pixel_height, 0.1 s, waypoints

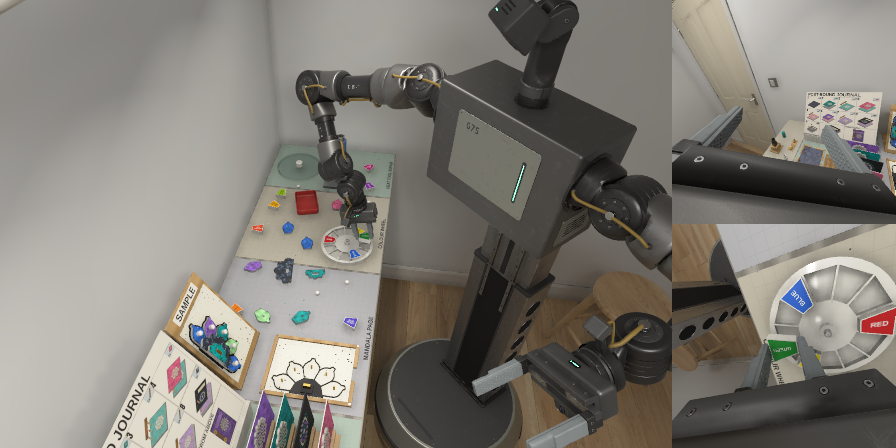R 93 1134 1147, 22 97 -3, -96 22 18, 36. L 220 610 292, -92 15 -37, -27 44 86, 110. Base. Camera 1199, 0 69 73, 100 0 0

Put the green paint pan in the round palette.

R365236055499497498492 L507412588 B500500500
